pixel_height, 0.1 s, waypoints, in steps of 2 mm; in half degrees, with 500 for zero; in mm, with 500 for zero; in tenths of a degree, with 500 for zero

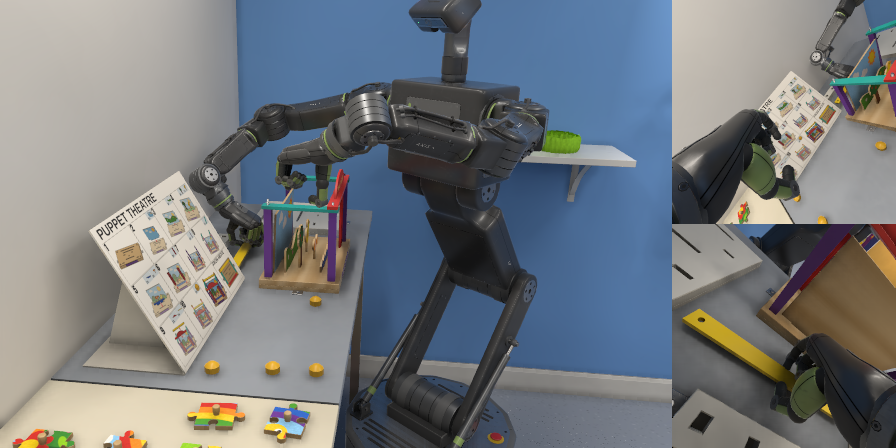R -223 600 1529, 0 100 1, 100 0 -6, 9, tips 18 28 107, 19 62 108, 6 44 64, -9 41 58, -21 41 52. L -59 310 1044, -21 96 16, 78 27 -57, 26, tips 16 -18 107, 16 -76 108, 6 -43 74, -10 -40 66, -21 -39 59. Base. Camera 1413, 1 32 95, 100 -2 0

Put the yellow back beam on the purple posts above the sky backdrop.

R255204472500500499491t499504497i502489494m500501498r499503498l500501499 L298197551500499500501t500500500i501500500m500499499r500500499l500500500 B500500500
